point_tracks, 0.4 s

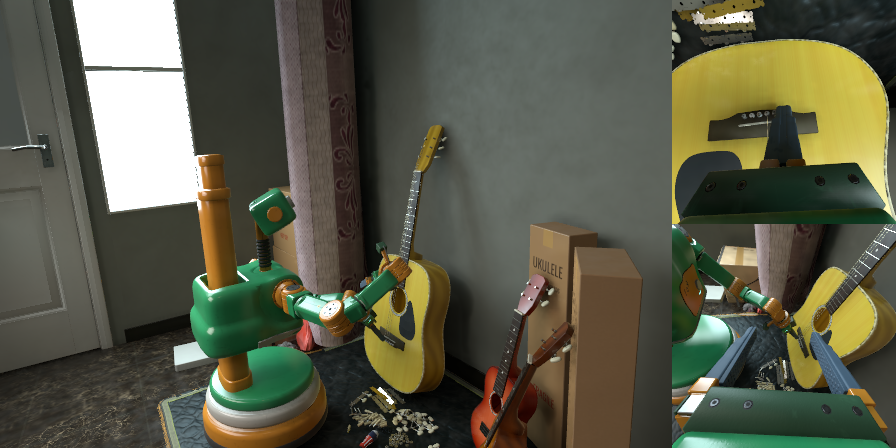R 127 183 1304, -16 28 95, 97 -15 21, 80. L 178 444 1631, 56 72 40, -43 -15 89, 0. Camera 957, -7 -98 -19
0: (386.4, 275.4, 1.191)
1: (360.5, 284.5, 1.294)
2: (390.8, 278.7, 1.315)
10: (364.2, 317.1, 1.583)
11: (379.3, 335.6, 1.640)
12: (382.1, 337.6, 1.622)

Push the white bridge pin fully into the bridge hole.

0: (386.6, 275.5, 1.191)
1: (360.6, 284.5, 1.294)
2: (390.9, 278.8, 1.315)
10: (363.7, 317.4, 1.583)
11: (379.0, 335.7, 1.640)
12: (381.7, 337.7, 1.622)
